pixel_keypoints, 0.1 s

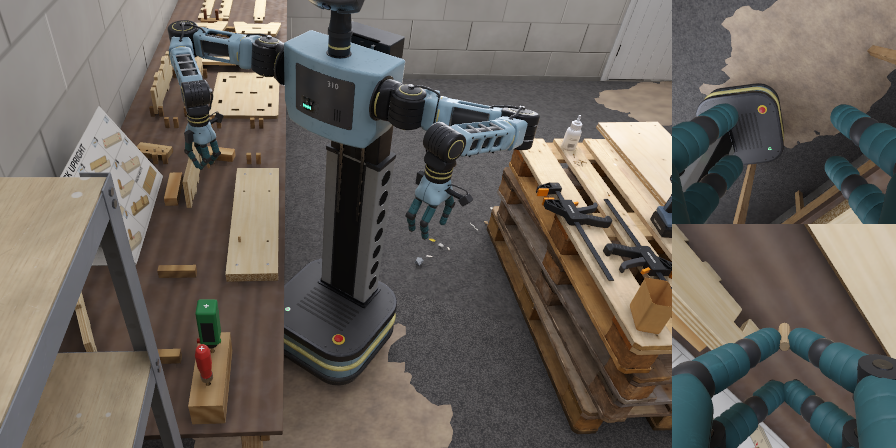R -388 -182 1621, -6 76 65, 84 39 -38, 3, tips 19 -9 131, 19 10 131, -19 6 130, -19 -6 130. L 216 -2 1295, -5 76 64, -68 45 -58, 54, tips 19 35 131, 19 -35 131, -19 -35 131, -19 35 131. Base. Camera 1105, 5 -76 -65

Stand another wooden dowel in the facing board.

R378371481381424480385426483t500507497i500487494m500491496r500508496 L599435500580509498600486501t500500500i500500500m500499500r500500500
